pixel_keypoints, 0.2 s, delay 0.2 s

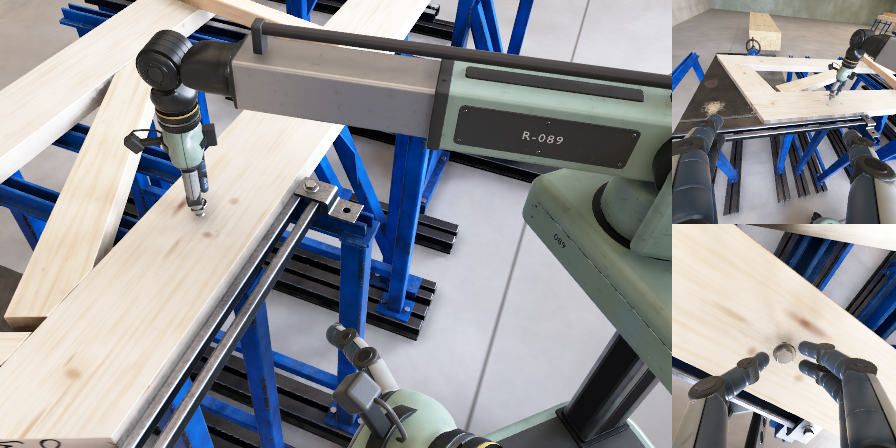R -222 -45 943, -1 68 73, -21 -72 66, 31, tips 0 -25 146, 12 24 146, -12 24 146. L -39 142 463, -70 -7 71, 58 -63 52, 126, tips 0 75 145, 12 -74 147, -12 -74 147. Camera 782, 1 -68 -73

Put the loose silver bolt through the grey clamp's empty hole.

R349372504363478502360443505t500500500i500500500m500500500
